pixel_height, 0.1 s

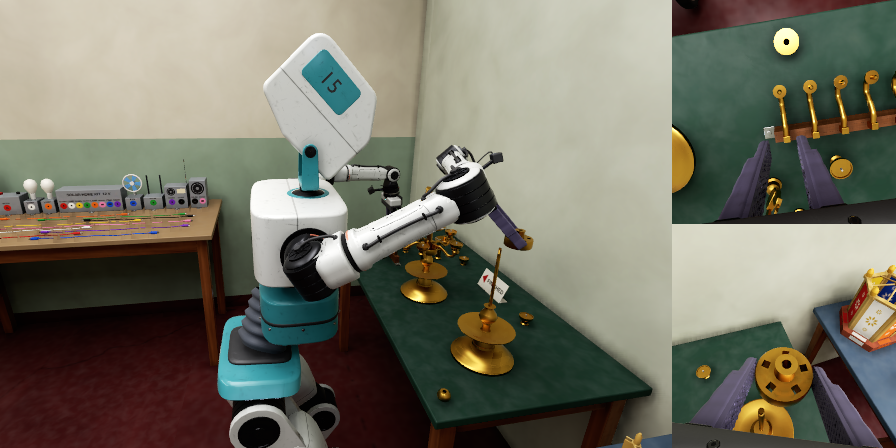R 466 356 904, 68 71 -19, -27 0 -96, 66. L 253 597 1559, 8 100 2, -19 0 98, 32. Base. Camera 741, 1 34 94, 100 -2 0

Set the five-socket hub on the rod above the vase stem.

R508234386500500500490 L390231144 B500500500
